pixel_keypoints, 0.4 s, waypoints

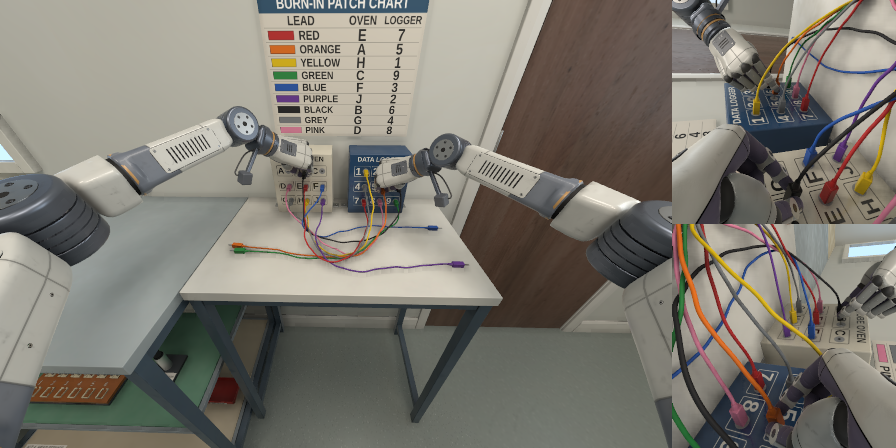R 143 -104 676, -2 18 98, -100 2 -3, 1, tips 16 36 124, 16 58 126, 7 45 63, -10 43 56, -22 41 51. L -95 -147 653, 5 18 98, -100 -4 6, 1, tips 17 -37 124, 16 -59 126, 7 -45 63, -10 -43 56, -22 -42 51. Base. Head 0 34. Camera 399, 0 -83 -56

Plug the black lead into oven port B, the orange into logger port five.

R557424502547447502544448502t500511496i502489496m500500500r500499501l500500500 L457392505465422503469422504t499490496i501511496m500500500r500500500l500500500 B500500500 E499500
